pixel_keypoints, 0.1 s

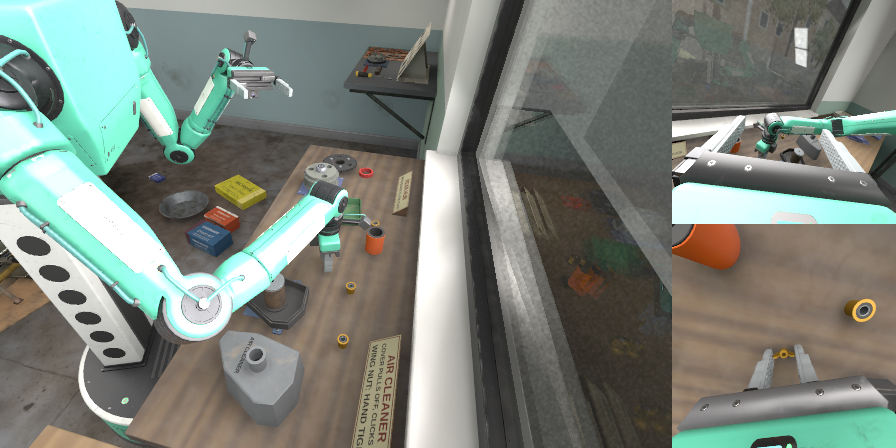R -24 102 908, -3 77 64, 15 64 -76, 31. L -171 -328 845, 57 59 -57, -80 24 -54, 110. Camera 1414, 2 -77 -64

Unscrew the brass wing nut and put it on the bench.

R491508505489550502491567508 L412278500407304500454301501
